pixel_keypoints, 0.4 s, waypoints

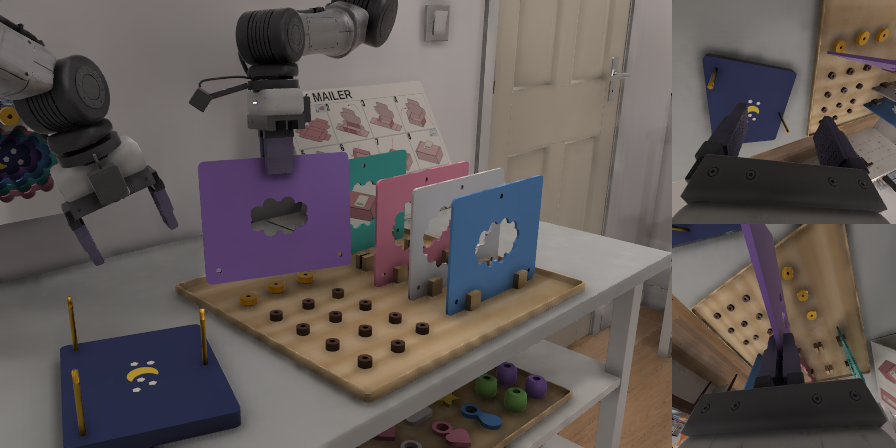R -82 -83 929, 3 98 19, -40 -16 90, 4. L -241 11 779, 29 85 43, 84 -44 32, 82. Base. Camera 400, 0 -96 -29

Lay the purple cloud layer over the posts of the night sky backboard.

R447284525443411500444413498 L267365541355457542284524548 B500500500
